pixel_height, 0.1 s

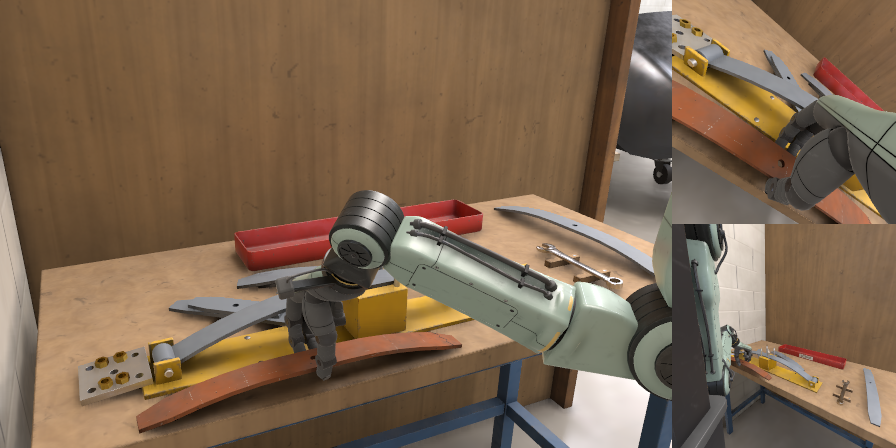R -29 475 726, 1 100 -1, -41 2 91, 41, tips 19 26 148, 31 85 150, 8 86 150, -14 52 67. Base. Camera 516, 0 35 94, 100 0 0

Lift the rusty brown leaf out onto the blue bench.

R314355041500500500501t500500500i500500500m500500500r500500500 B500500500
